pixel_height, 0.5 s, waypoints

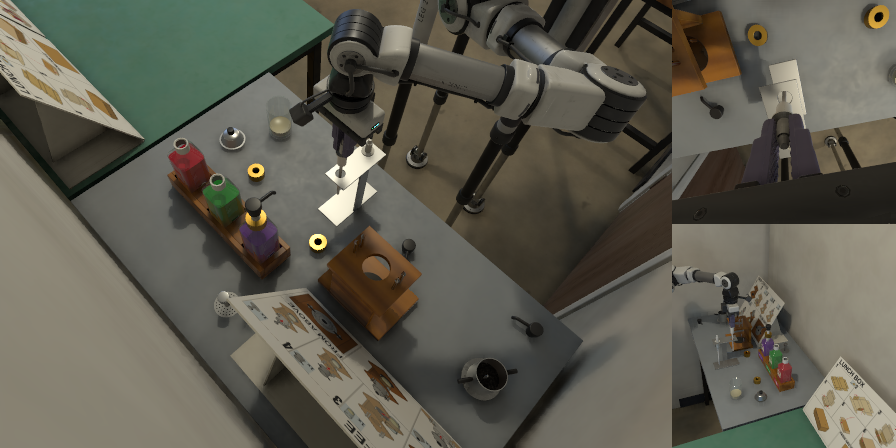R 52 659 480, 0 100 -1, -71 1 71, 12. Base. Camera 899, 5 89 45, 100 -6 0

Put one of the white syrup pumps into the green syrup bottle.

R342105345500499500488 B500500500
